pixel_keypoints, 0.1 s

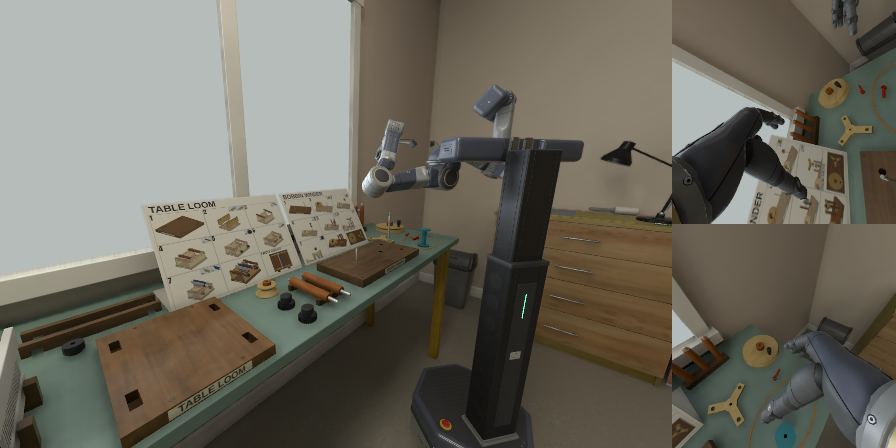R 517 -266 1448, -55 76 35, 35 -17 92, 96, tips 15 -12 123, 21 106 124, 4 106 125, -13 107 122, -28 104 102. L 236 -275 1244, -23 84 48, -19 45 -87, 96, tips 15 12 123, 23 -106 124, 6 -106 125, -10 -40 66, -21 -39 59. Base. Camera 438, 0 -98 -21

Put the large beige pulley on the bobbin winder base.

R600406500586431500586431500 L553383500t500500500i500500500m500500500r500500500l500500500 B550508439
